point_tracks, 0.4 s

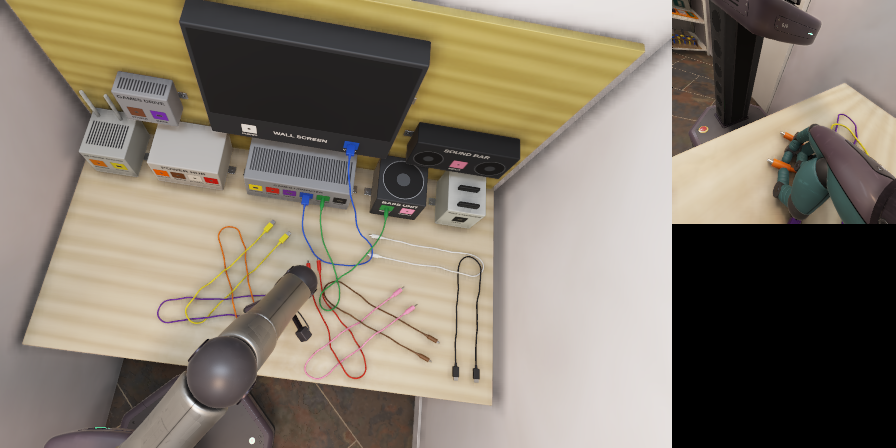R -183 283 1118, -2 52 85, -93 30 -21, 0, tips 18 36 106, 19 56 107, 6 43 67, -10 40 60, -21 40 54. Base. Camera 1158, 11 -31 -94
0: (256.3, 318.8, 1.016)
1: (266.4, 333.5, 1.120)
2: (258.7, 336.3, 1.116)
3: (0.018, 0.036, 0.106)
4: (0.019, 0.056, 0.107)
5: (0.006, 0.043, 0.067)
6: (-0.010, 0.040, 0.060)
7: (-0.021, 0.040, 0.054)
base: (0.000, 0.000, 0.000)

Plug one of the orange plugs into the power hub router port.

0: (256.4, 318.6, 1.015)
1: (266.4, 333.3, 1.119)
2: (258.8, 336.1, 1.115)
3: (0.019, 0.047, 0.099)
4: (0.021, 0.045, 0.101)
5: (0.006, 0.044, 0.063)
6: (-0.010, 0.041, 0.057)
7: (-0.021, 0.041, 0.051)
